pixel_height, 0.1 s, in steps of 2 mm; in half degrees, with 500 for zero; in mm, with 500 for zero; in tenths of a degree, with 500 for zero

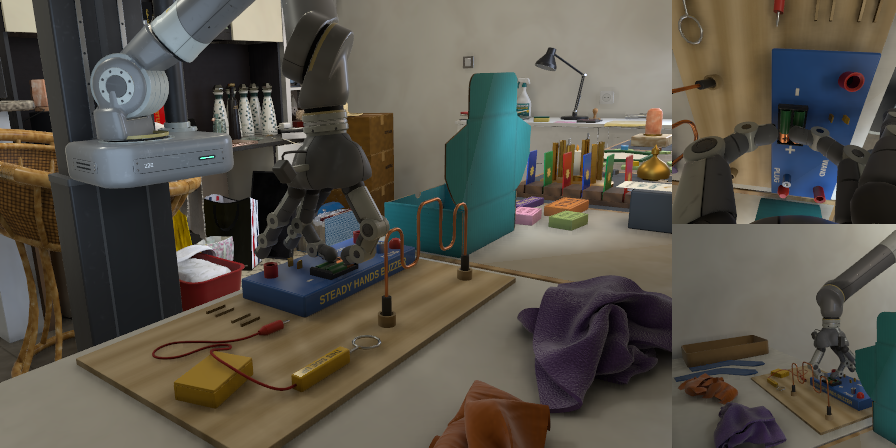R -4 242 750, 7 100 -6, -76 9 64, 12, tips 0 -20 158, 30 124 157, 0 16 159, -30 124 157. Base. Camera 1098, -1 25 97, 100 3 0

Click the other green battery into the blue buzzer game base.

R337250435500500500508t500500500i500500500m500509505r500500500 B500500500
